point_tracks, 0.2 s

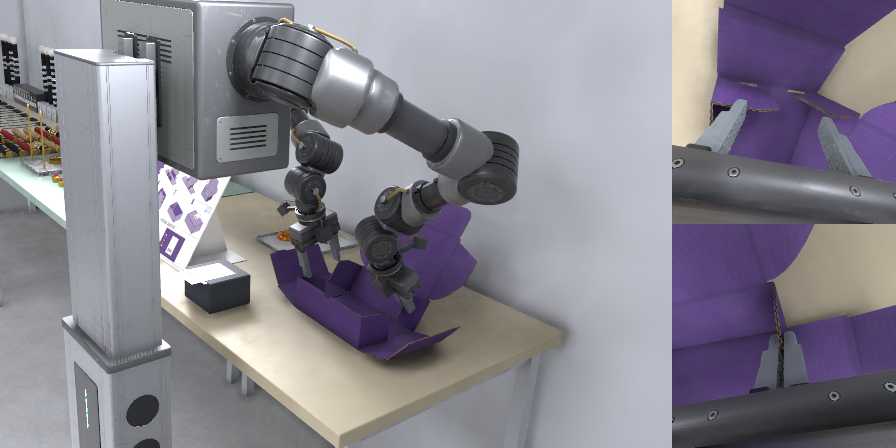R 156 177 1505, 37 70 61, 63 30 -72, 3. L -33 93 1633, 17 86 49, 76 -43 49, 77. Base. Camera 716, 6 -94 -32
0: (389.0, 267.8, 1.432)
1: (402.9, 302.5, 1.514)
2: (410.3, 306.5, 1.497)
10: (311.5, 218.6, 1.575)
11: (336.5, 253.2, 1.657)
12: (304.7, 272.0, 1.609)
base: (0.000, 0.000, 0.000)

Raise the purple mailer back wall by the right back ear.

0: (386.8, 274.9, 1.436)
1: (397.2, 313.5, 1.511)
2: (403.7, 317.0, 1.496)
10: (311.7, 220.0, 1.577)
11: (337.0, 254.3, 1.659)
12: (305.2, 273.4, 1.611)
